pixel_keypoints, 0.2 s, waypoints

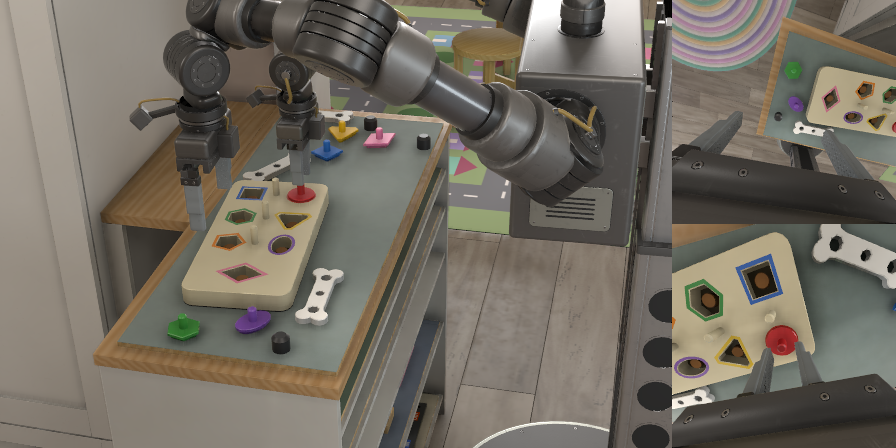R -63 -91 2012, 4 86 51, 25 -50 83, 31. L -176 -33 1581, 4 86 51, 22 -50 84, 110. Base. Camera 1024, -4 -86 -51

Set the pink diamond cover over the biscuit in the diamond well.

R476304516475404516482385516 L367348500 B500500500
